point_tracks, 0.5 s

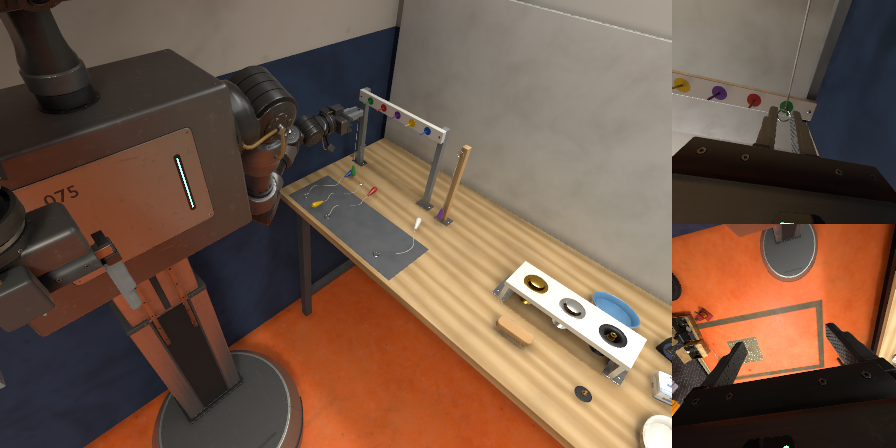R -255 102 346, -3 70 71, 72 -47 50, 110. L 70 -377 1233, 74 -43 52, -67 -54 51, 19. Base. Camera 883, 3 -70 -71
0: (-18.2, 247.6, 0.260)
1: (-18.6, 378.6, 0.313)
2: (133.6, 291.9, 0.378)
10: (329.0, 121.2, 1.171)
11: (351.8, 108.8, 1.243)
12: (359.8, 113.3, 1.223)
base: (0.000, 0.000, 0.000)

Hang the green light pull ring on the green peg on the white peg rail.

0: (-18.3, 247.3, 0.260)
1: (-18.5, 378.2, 0.313)
2: (133.6, 291.6, 0.378)
10: (326.0, 116.3, 1.169)
11: (350.1, 104.6, 1.239)
12: (357.3, 108.8, 1.220)
base: (0.000, 0.000, -0.001)
